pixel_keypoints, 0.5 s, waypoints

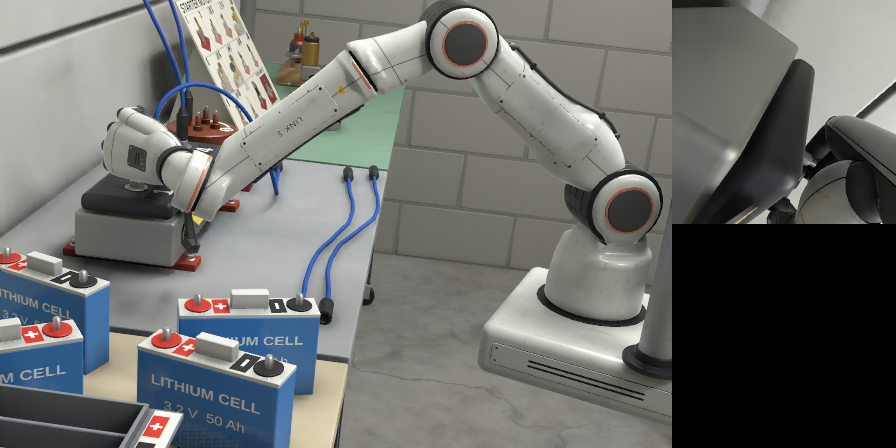R -310 -135 1541, 6 -30 95, -98 -18 0, 3, tips 19 51 175, 22 87 179, 9 63 89, -14 60 80, -31 60 73. Base. Camera 592, 9 -94 -34

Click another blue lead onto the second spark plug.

R299405501323382501313379501t507533486i507462483m500501500r499502499l501499500
